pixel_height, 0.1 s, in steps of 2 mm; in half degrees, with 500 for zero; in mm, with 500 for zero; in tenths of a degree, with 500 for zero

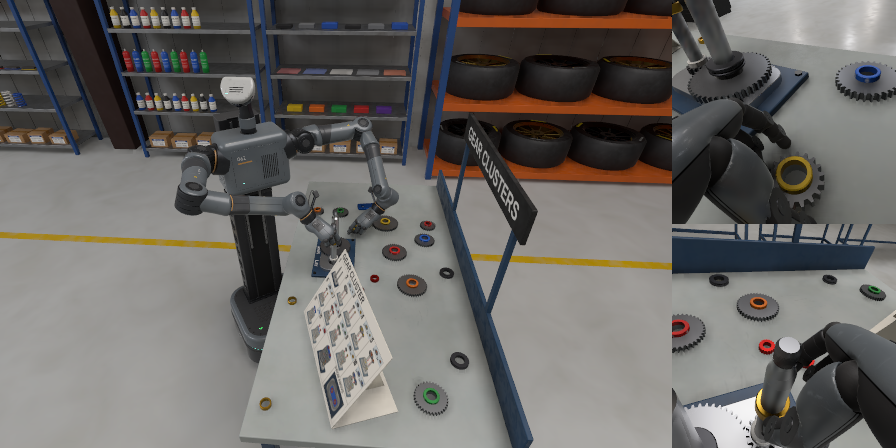R -17 892 1133, 25 91 32, 70 6 -71, 16, tips 17 24 123, 25 68 125, 6 45 63, -14 43 56. L 94 1017 1381, -29 91 31, 66 -5 75, 47, tips 18 -3 124, 27 -89 125, 6 -44 75, -13 -40 67. Base. Camera 1881, 0 58 81, 100 0 0

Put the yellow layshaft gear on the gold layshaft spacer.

R331247477500500500485t502509498i499489497m500500500r500500500 L356229431500500500499t497499500i500500500m500500500r500500500 B500500500
